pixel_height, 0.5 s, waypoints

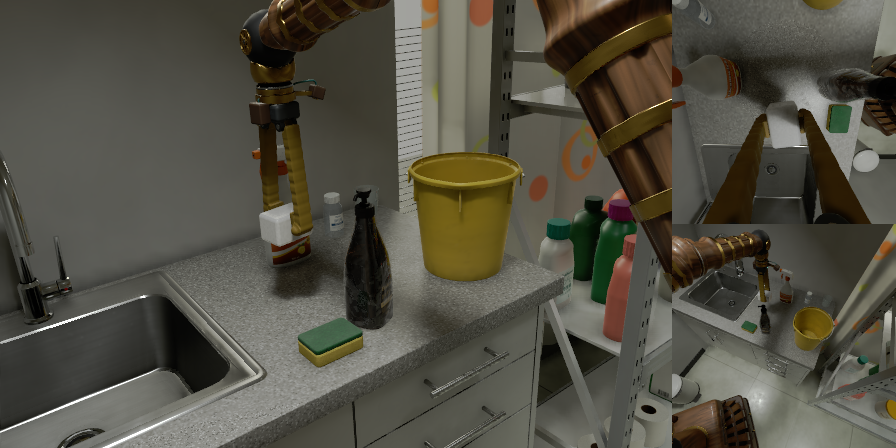R -114 379 1000, 0 100 1, 68 1 -73, 59. Camera 553, -2 37 93, 100 6 0

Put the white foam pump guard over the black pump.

R292141322498476498490
